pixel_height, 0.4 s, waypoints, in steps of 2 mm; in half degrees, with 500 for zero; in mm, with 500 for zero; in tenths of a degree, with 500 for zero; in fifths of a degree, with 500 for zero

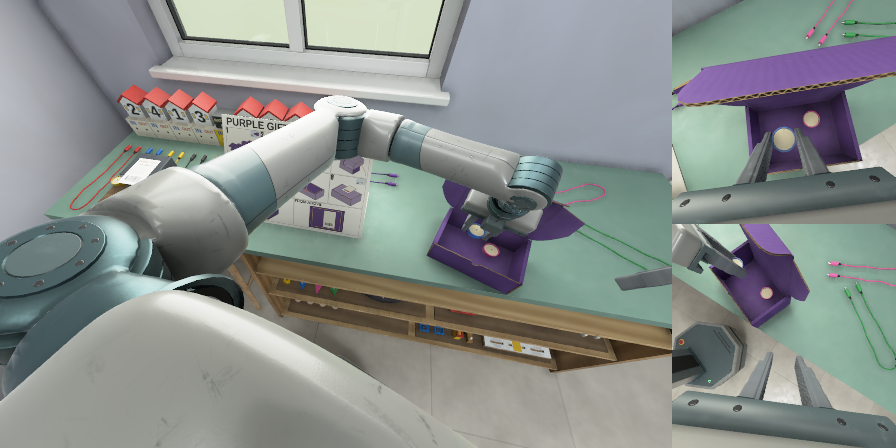R 561 450 190, -8 98 20, 97 3 22, 40. L 357 541 364, 18 94 29, 84 0 -54, 40. Base. Head 31 54. Camera 1451, 0 82 58, 100 0 0

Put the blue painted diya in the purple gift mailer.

R637279500 L466235423500499500496 B500500500
